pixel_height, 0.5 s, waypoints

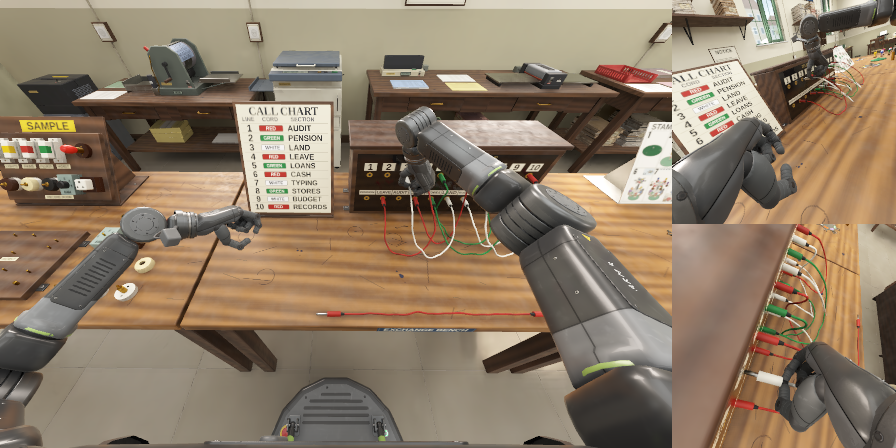R 222 441 556, -31 91 26, 91 37 -20, 0, tips 16 37 105, 19 54 108, 6 45 62, -10 43 55, -22 42 50. L -213 455 371, 52 85 0, -55 34 -77, 7, tips 18 -31 106, 18 -63 108, 7 -43 74, -10 -40 66, -22 -39 59. Base. Head 0 46. Camera 611, 0 73 68, 100 0 0

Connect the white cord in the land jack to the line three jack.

R404184171500500500500t502509495i502490494m500500501r500500500l501500501 L253237156500499499499t500500500i500500500m500500500r500500500l501500500 B500500500
